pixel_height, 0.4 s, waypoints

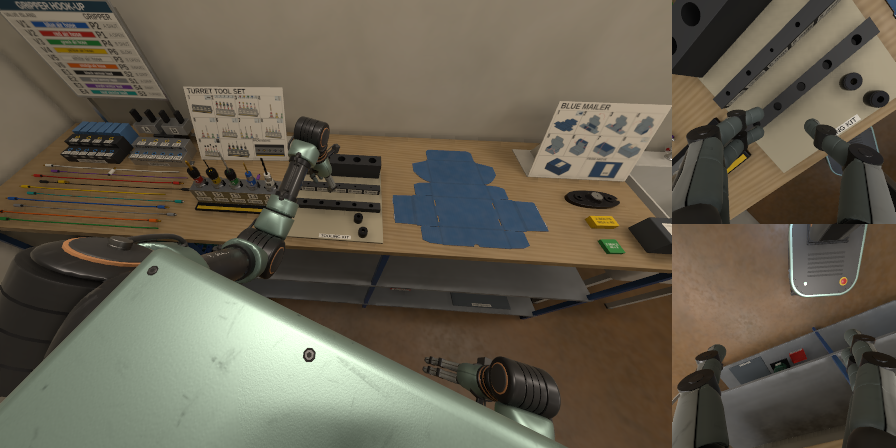R 307 690 -18, 0 100 1, -91 0 42, 126, tips 0 -75 146, 12 74 147, -12 74 147. L -43 573 543, 7 98 21, 67 11 -74, 44, tips 0 31 145, 12 -30 147, -12 -30 146. Base. Head 24 57. Camera 737, 0 84 55, 100 0 0

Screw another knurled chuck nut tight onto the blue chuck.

R457379047t500500500i500500500m500500500 L355207108477449500501t500500500i500500500m500500500 B500500500 E500500
